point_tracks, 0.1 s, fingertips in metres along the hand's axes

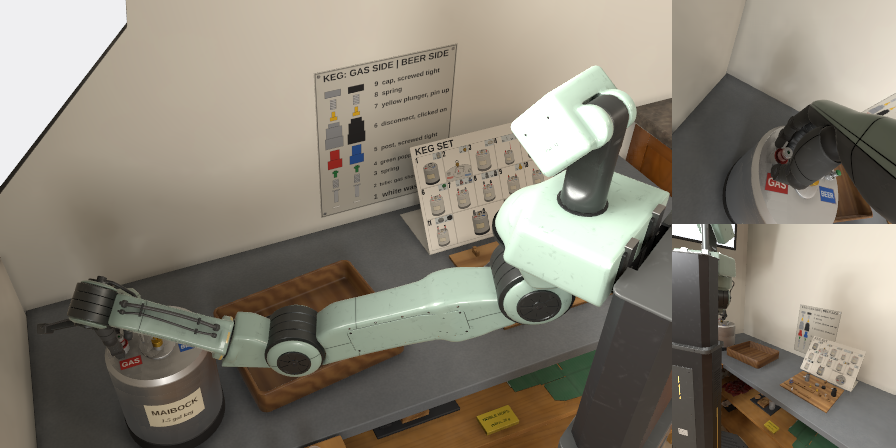R -428 234 1439, 3 77 64, -11 -63 77, 27, tips 18 32 149, 31 77 150, 8 77 149, -14 52 67. Base. Camera 2115, -3 -77 -64
0: (105.6, 298.3, 1.362)
1: (118.0, 349.8, 1.421)
2: (120.7, 332.0, 1.456)
3 thumb: (0.018, 0.032, 0.149)
4 index: (0.031, 0.077, 0.150)
5 middle: (0.008, 0.077, 0.149)
6 ring: (-0.014, 0.052, 0.067)
base: (0.000, 0.000, 0.000)

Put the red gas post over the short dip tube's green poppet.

0: (105.5, 298.4, 1.362)
1: (120.0, 350.5, 1.420)
2: (118.7, 331.6, 1.458)
3 thumb: (0.019, 0.031, 0.149)
4 index: (0.031, 0.081, 0.150)
5 middle: (0.008, 0.081, 0.149)
6 ring: (-0.014, 0.050, 0.074)
